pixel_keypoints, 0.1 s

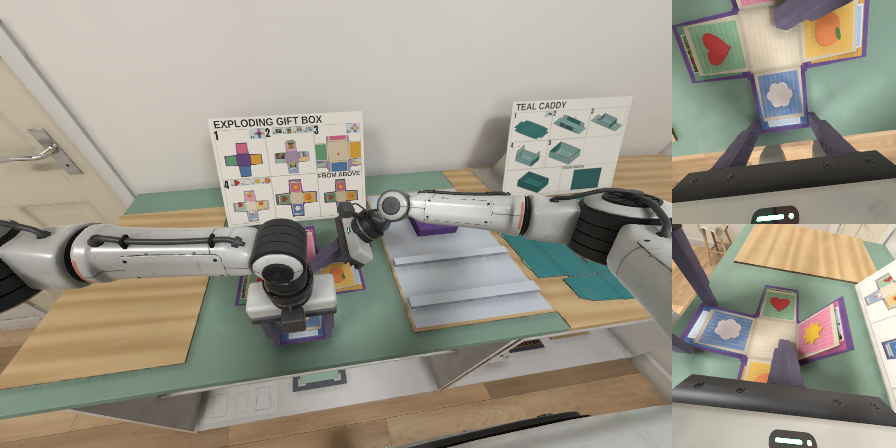R -62 109 579, -70 56 43, -14 -70 70, 0. L -66 216 462, 0 71 70, 99 -10 10, 89. Base. Head -10 45. Camera 506, 0 -71 -71

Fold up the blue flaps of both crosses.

R509528507474571507474561507 L459615493491653493440664495 B500500500
